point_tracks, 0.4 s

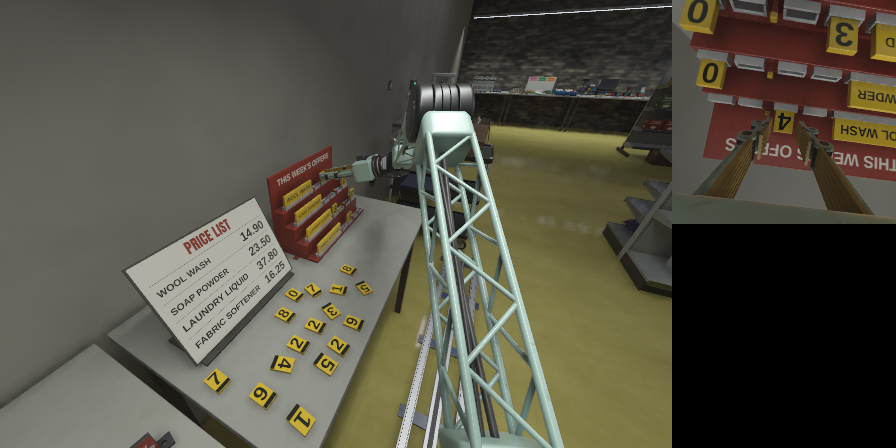R -39 -231 1212, -85 3 53, -46 47 -76, 48. Base. Head -23 32. Camera 689, 0 -85 -53
0: (349.4, 169.8, 1.149)
1: (330.1, 170.9, 1.238)
2: (323.1, 175.7, 1.186)
base: (0.000, 0.000, 0.000)
head: (-0.403, 0.557)

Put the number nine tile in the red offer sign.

0: (355.1, 169.8, 1.101)
1: (335.6, 173.5, 1.195)
2: (328.4, 178.5, 1.144)
